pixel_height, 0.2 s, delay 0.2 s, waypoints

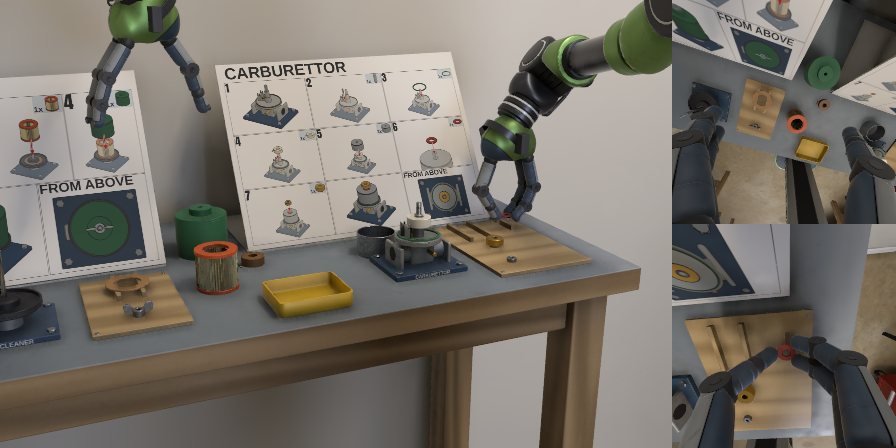R 265 389 1263, 0 100 -1, 93 1 38, 13, tips 0 -15 144, 12 15 146, -12 15 146. L -246 184 1075, -2 100 3, 82 0 57, 126, tips 0 75 145, 12 -74 147, -12 -74 147. Base. Camera 423, 0 31 95, 100 1 0

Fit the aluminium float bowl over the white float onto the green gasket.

R473186090500490500499t500500500i500499500m500500500 L149107239500500500500 B500500500
